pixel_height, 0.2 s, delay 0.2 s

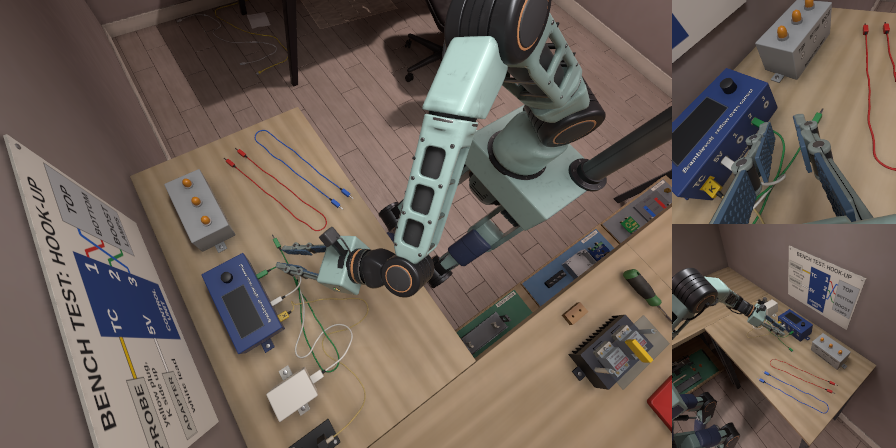R -55 644 174, -73 64 23, 29 -2 96, 27. Camera 744, 7 93 37, 100 -7 0

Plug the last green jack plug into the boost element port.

R290260096501535502500
